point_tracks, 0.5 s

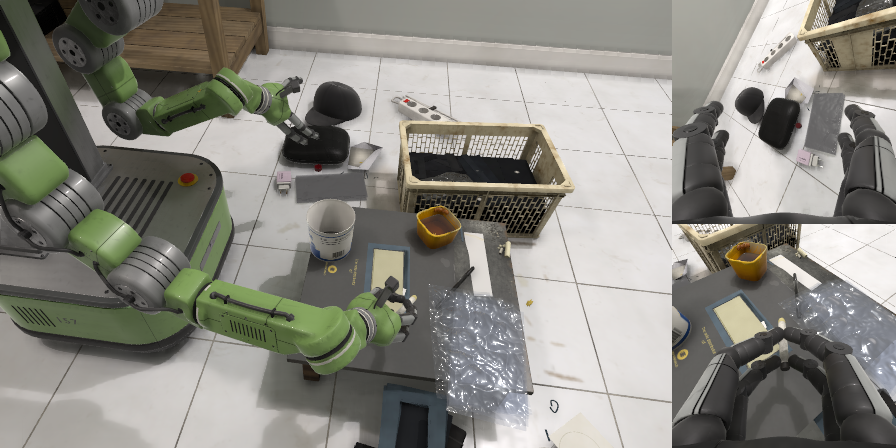R 119 163 844, 52 -1 85, 73 52 -45, 0, tips 18 -6 146, 18 7 146, -18 12 147, -18 -11 147. L -88 -286 1118, 52 -7 85, 28 96 -10, 126, tips 18 74 147, 18 -74 147, -18 -74 147, -18 74 147. Camera 961, 1 -68 -73
0: (368.6, 320.6, 0.741)
1: (393.4, 305.2, 0.848)
2: (401.7, 311.6, 0.839)
3: (0.018, -0.006, 0.146)
4: (0.018, 0.007, 0.146)
5: (-0.018, 0.012, 0.147)
6: (-0.018, -0.011, 0.147)
10: (269.6, 101.9, 1.016)
11: (308.0, 137.0, 1.111)
12: (292.3, 83.2, 1.125)
13: (0.018, 0.074, 0.147)
14: (0.018, -0.074, 0.147)
15: (-0.018, -0.074, 0.147)
16: (-0.018, 0.074, 0.147)

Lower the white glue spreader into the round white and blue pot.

0: (353.6, 235.6, 0.740)
1: (372.0, 248.4, 0.850)
2: (379.2, 255.0, 0.841)
3: (0.018, -0.004, 0.145)
4: (0.018, 0.003, 0.144)
5: (-0.018, 0.006, 0.145)
6: (-0.018, -0.005, 0.144)
10: (269.5, 101.9, 1.015)
11: (307.9, 137.0, 1.111)
12: (292.2, 83.2, 1.125)
